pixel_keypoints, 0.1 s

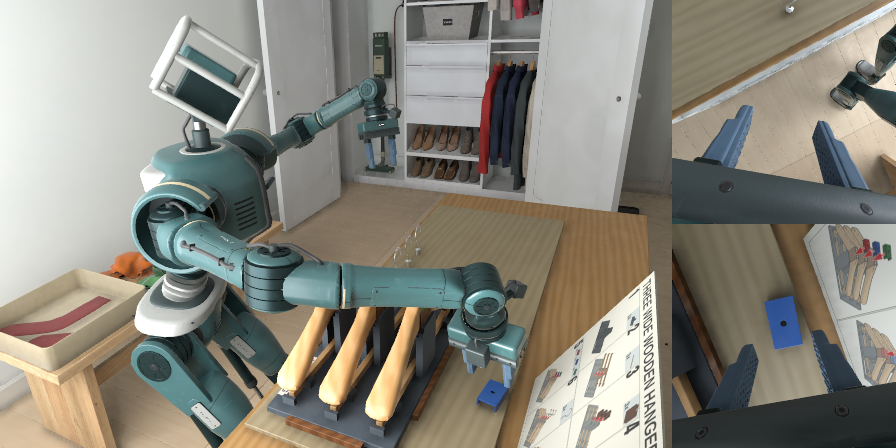R 260 250 882, 25 75 62, 80 20 -56, 53. L 136 -179 1514, 15 97 17, -93 20 -32, 58. Base. Camera 678, -6 -92 -40

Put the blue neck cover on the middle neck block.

R647660505633714504673738504 L540345500 B500500500
